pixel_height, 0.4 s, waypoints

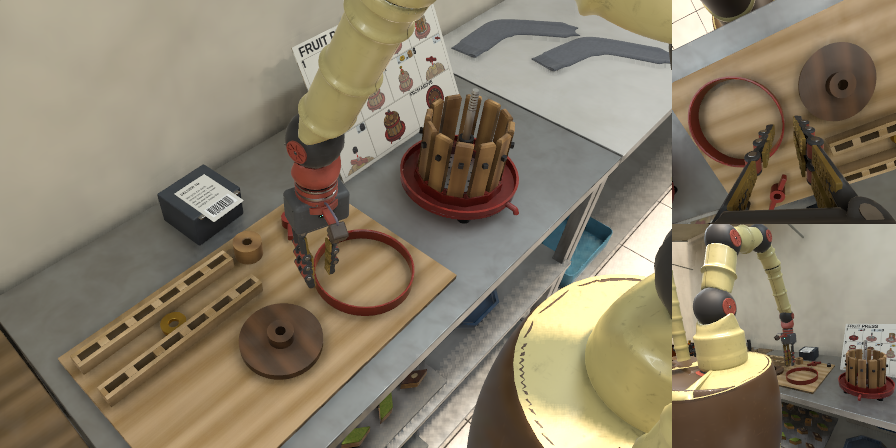R -22 798 658, 1 100 0, -90 0 -44, 30. Base. Camera 884, 1 72 69, 100 -1 0

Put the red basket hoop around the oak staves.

R318280043500500500500 B500500500
